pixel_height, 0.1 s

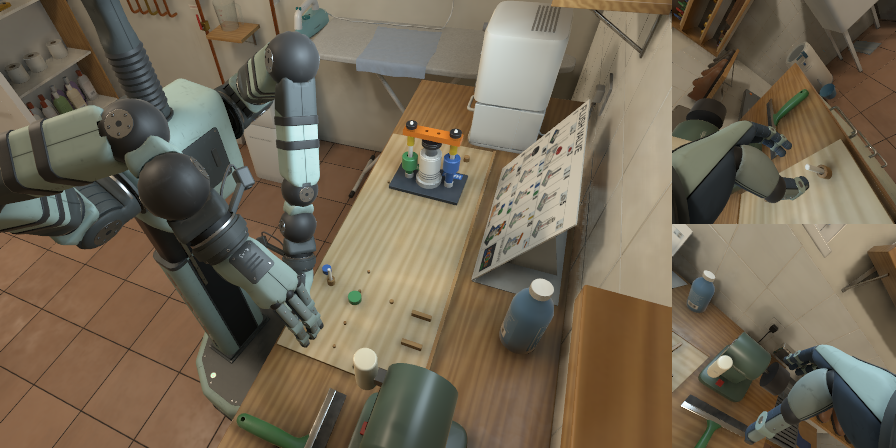R -110 466 277, 0 100 0, 82 0 -57, 81, tips 13 -10 103, 18 89 104, 3 90 105, -11 90 102. L -152 781 444, 0 100 0, 10 0 100, 39, tips 13 -14 104, 20 -65 106, 5 -65 105, -8 -34 55. Base. Camera 883, -7 75 66, 100 9 0

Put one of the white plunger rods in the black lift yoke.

R283306417 L298317088500500500492t500496500i500505499m500505500r500500500 B500500500
